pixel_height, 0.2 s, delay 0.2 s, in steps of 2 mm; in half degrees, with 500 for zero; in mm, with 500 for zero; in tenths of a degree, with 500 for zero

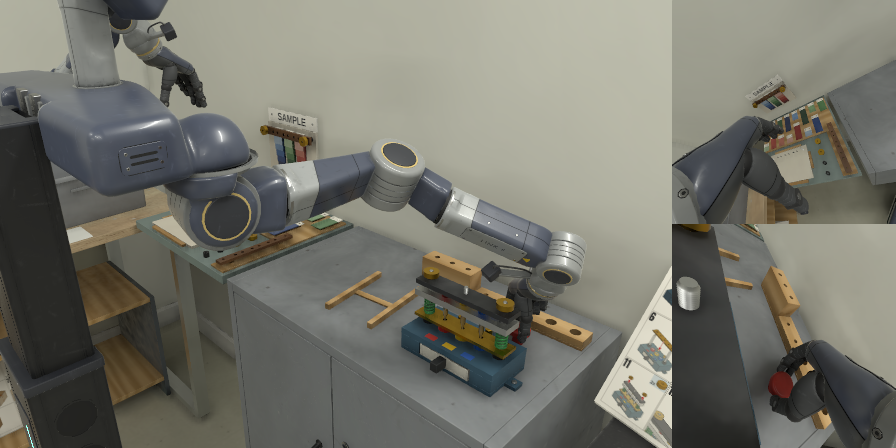R 336 616 897, 0 100 0, 4 0 100, 34, tips 15 22 124, 24 70 125, 6 72 125, -10 40 59, -21 41 53. L -351 252 1256, 0 100 -1, -54 0 -84, 96, tips 15 12 123, 21 -106 124, 4 -106 125, -13 -107 122, -28 -104 102. Base. Camera 1555, -1 40 92, 100 2 0

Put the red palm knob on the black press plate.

R519295506500493500485t502517496i499491498m499491498r500501498l500501498 L182106651500500500500
